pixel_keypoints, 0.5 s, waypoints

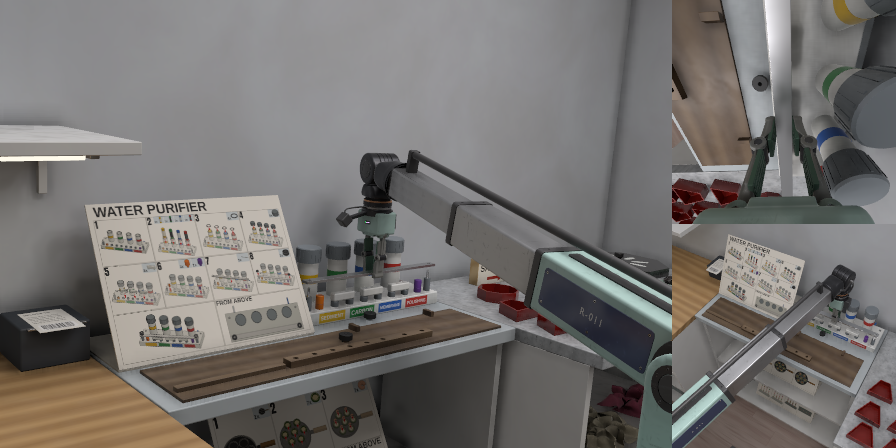R 83 103 1747, -6 98 17, -64 -17 75, 19. Base. Camera 495, 6 -98 -17

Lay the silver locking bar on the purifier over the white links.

R539496501539576505532573497 B500500500
